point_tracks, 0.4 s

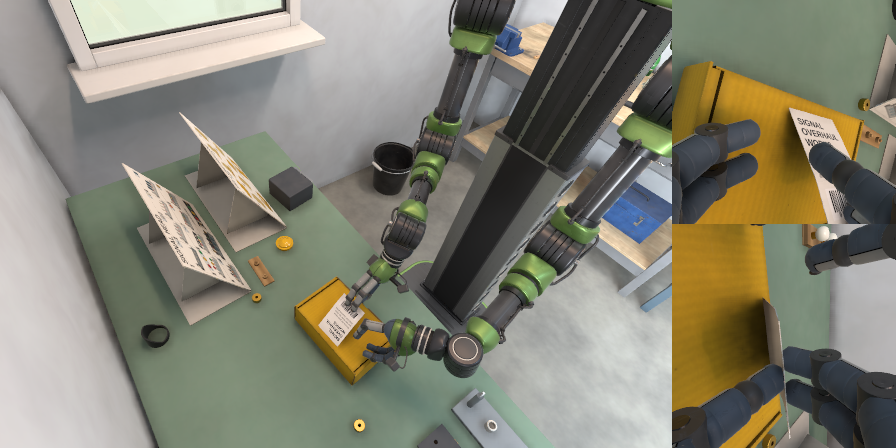R 45 206 983, -66 75 -3, -31 -30 -90, 0, tips 0 -7 145, 12 6 146, -12 6 146. L 70 288 927, -69 31 65, -56 -80 -21, 31, tips 0 24 145, 12 -23 147, -12 -23 146. Base. Camera 1829, 8 -64 -76
0: (383.2, 267.9, 0.986)
1: (353.5, 303.4, 0.992)
2: (351.4, 302.5, 0.974)
3: (0.000, -0.007, 0.145)
4: (0.012, 0.006, 0.146)
5: (-0.012, 0.006, 0.146)
10: (403.6, 335.6, 0.849)
11: (357.9, 334.0, 0.922)
12: (369.4, 349.3, 0.933)
13: (0.000, 0.024, 0.145)
14: (0.012, -0.023, 0.147)
15: (-0.012, -0.023, 0.146)
base: (0.000, 0.000, 0.000)

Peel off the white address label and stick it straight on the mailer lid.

0: (385.2, 271.0, 1.015)
1: (358.1, 305.5, 1.034)
2: (355.7, 305.3, 1.016)
3: (0.000, -0.001, 0.142)
4: (0.012, 0.000, 0.143)
5: (-0.012, -0.002, 0.143)
10: (383.2, 320.3, 0.891)
11: (340.9, 319.8, 0.964)
12: (352.2, 334.8, 0.975)
13: (0.000, 0.025, 0.145)
15: (-0.012, -0.024, 0.146)
